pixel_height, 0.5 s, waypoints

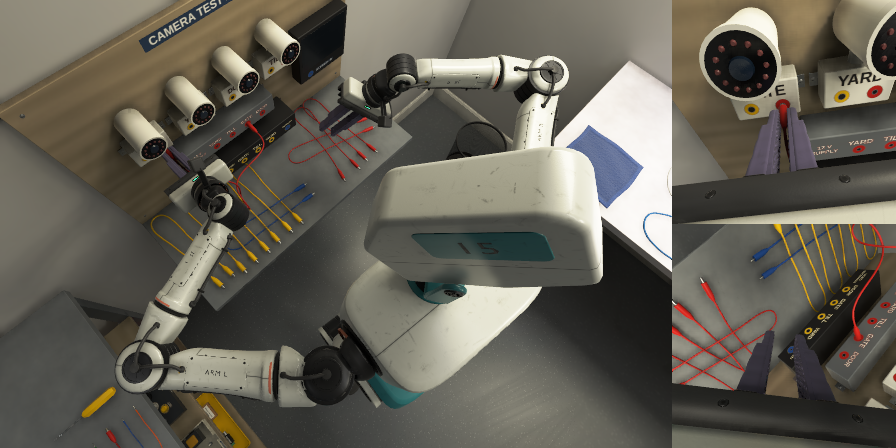R 16 831 575, -58 82 1, -81 -58 1, 26. L -350 754 438, -66 34 67, 72 0 70, 10. Base. Camera 1038, 4 94 34, 100 -4 0

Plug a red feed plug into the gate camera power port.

R328127207 L165150284500500500491
